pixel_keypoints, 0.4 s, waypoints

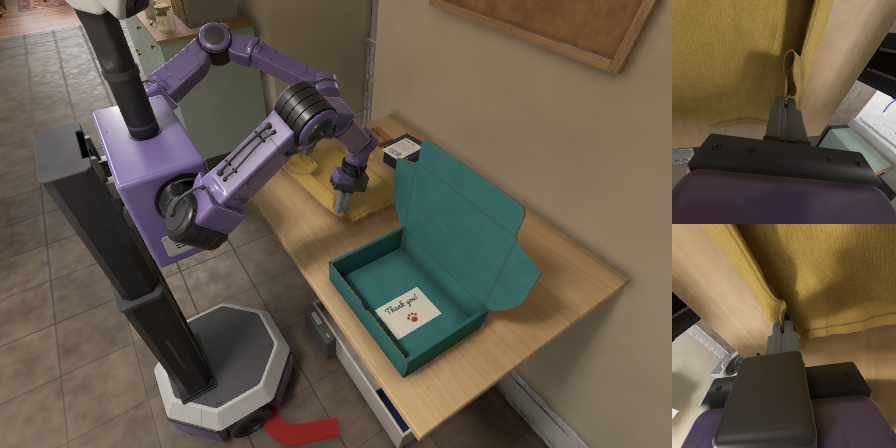R 13 -47 1119, -26 79 55, 93 4 37, 4. L -94 -240 1251, -30 79 53, -74 16 -65, 4. Base. Camera 795, 0 -71 -71

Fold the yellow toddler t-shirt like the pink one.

R521422512504473508509475503 L493344530476394518483393526 B500500500
